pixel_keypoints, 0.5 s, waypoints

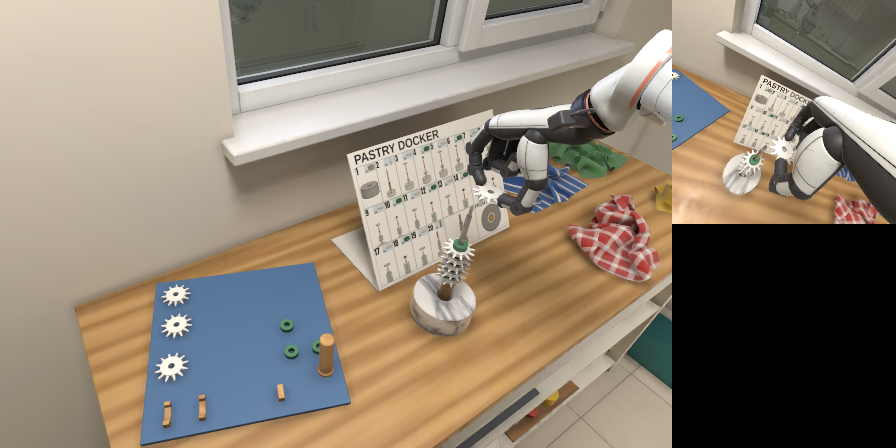R 258 -46 736, -15 77 62, -39 -63 68, 23, tips 23 36 155, 24 97 157, 9 62 93, -14 60 83, -31 58 76. Base. Camera 725, 4 -76 -65

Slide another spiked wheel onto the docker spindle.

R674365494649469502639454488t500503499i500497499m500500500r500499501l501500501 B500500500
